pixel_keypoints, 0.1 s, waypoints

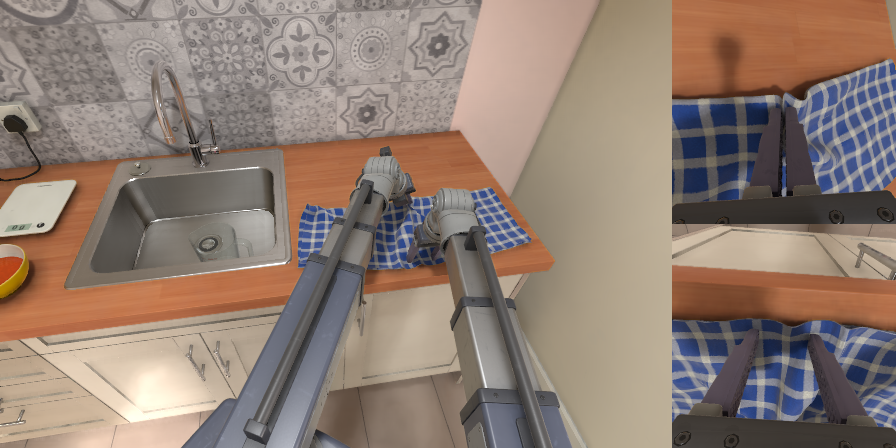R 213 81 890, -3 49 87, -99 9 -9, 51. L 191 -62 969, 40 20 90, 89 -34 -31, 3. Camera 1620, 0 -70 -72

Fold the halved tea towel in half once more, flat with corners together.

R598513504598546501571550501 L559445500572463501567465499
